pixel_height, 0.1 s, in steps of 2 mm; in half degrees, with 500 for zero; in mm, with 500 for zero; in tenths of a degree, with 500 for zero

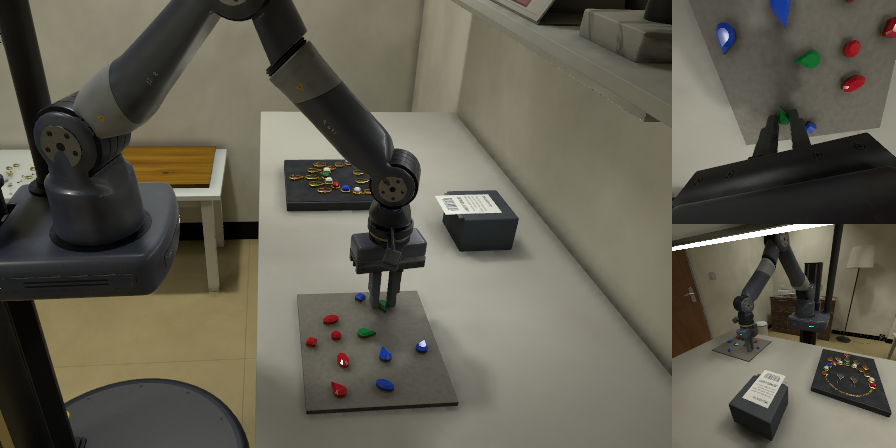R 103 582 736, 0 100 0, -97 0 -23, 19. Base. Camera 1428, 2 51 86, 100 -4 0

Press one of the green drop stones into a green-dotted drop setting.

R382298423500500500482 B500500500
